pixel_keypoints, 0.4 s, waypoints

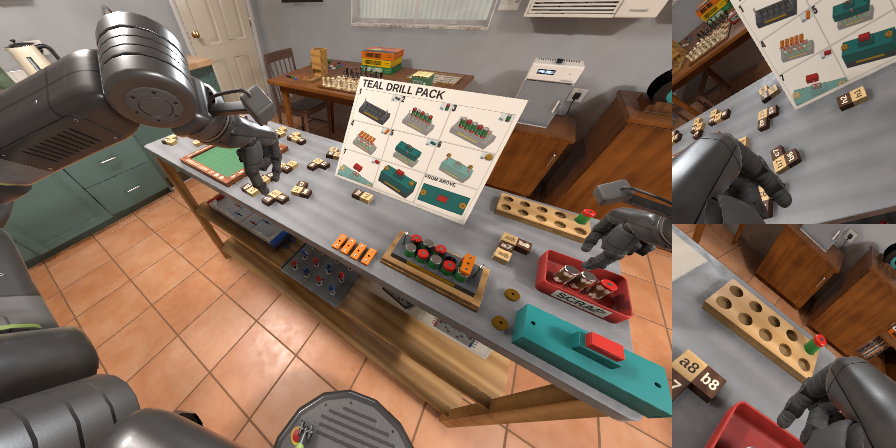R 470 57 415, 4 68 73, 57 -61 55, 18, tips 15 23 124, 15 70 125, 6 43 74, -10 41 66, -22 39 60. L -124 -79 420, 4 68 73, -31 70 -64, 14, tips 15 -27 125, 15 -67 125, 6 -44 74, -10 -40 66, -21 -39 59. Base. Head 18 40. Camera 418, -4 -69 -73

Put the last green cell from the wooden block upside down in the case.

R833413557771503544766484546t500500500i500500500m500500500r500500500l500500500 L413337501428446497439427505t500499500i500500500m500500500r500500500l500500500 B500500500
